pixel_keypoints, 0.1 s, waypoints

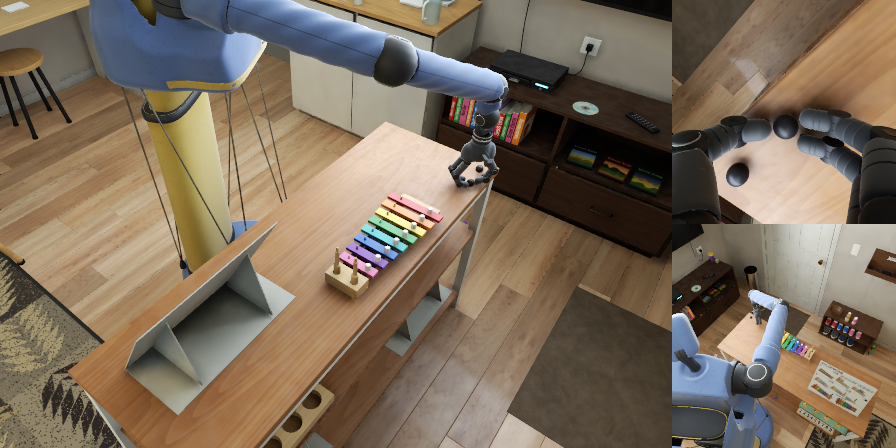R 463 -140 1761, -1 72 69, -99 8 -10, 28, tips 0 -25 159, 15 25 160, -15 25 160. Base. Camera 1131, 1 -72 -70

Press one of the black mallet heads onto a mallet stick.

R640395499638437500627439500t500504500i500493500m500494500 B500500500
